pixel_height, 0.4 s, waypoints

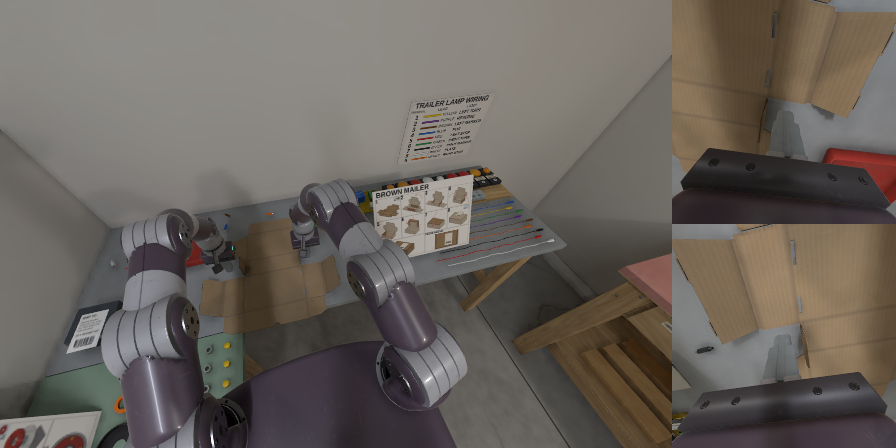R -109 761 508, -2 100 1, -97 -1 -23, 0. L -388 761 447, 1 100 2, -97 1 -23, 0. Base. Camera 845, 0 76 65, 100 0 0

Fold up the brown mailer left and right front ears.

R328288062499500498500 L211313062499500501501 B500500500
